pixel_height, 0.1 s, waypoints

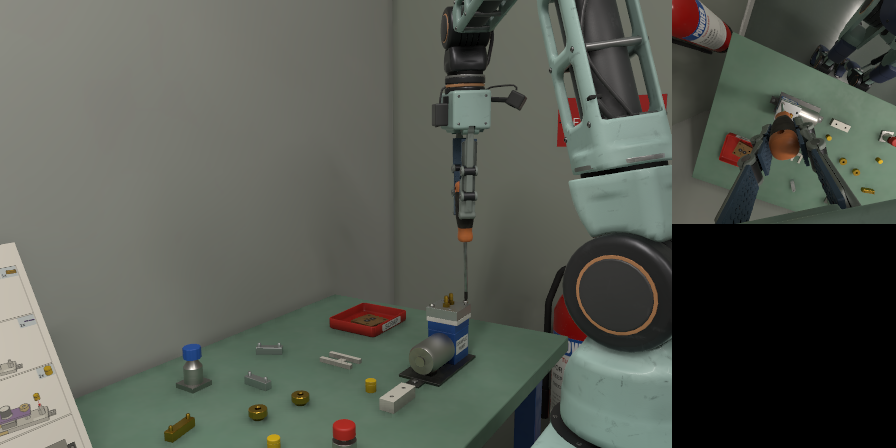R 209 131 982, 1 100 1, 4 1 -100, 30. Base. Camera 402, 0 16 99, 100 2 0

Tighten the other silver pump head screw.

R464203271499441500491 B500501500
